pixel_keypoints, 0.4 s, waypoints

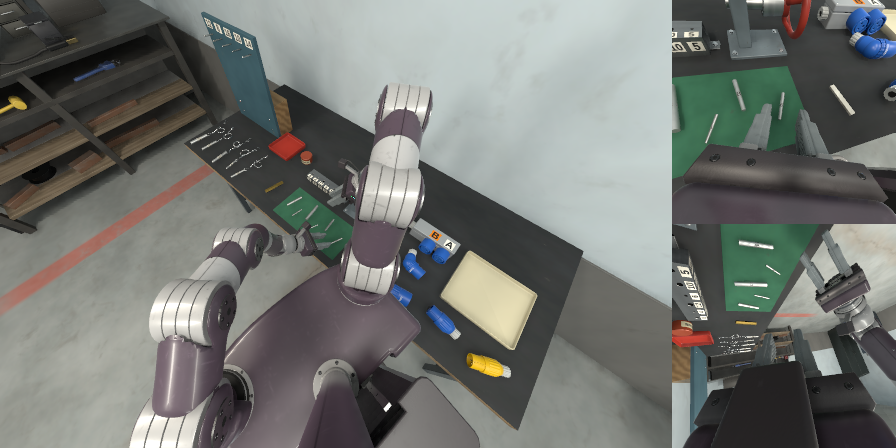R -10 -92 819, -68 32 66, -16 81 -56, 28. L -47 68 917, 72 -3 69, 44 79 -43, 36. Camera 1685, 0 -48 -88

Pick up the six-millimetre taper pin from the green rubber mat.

R521440499 L467527514492529516488517509
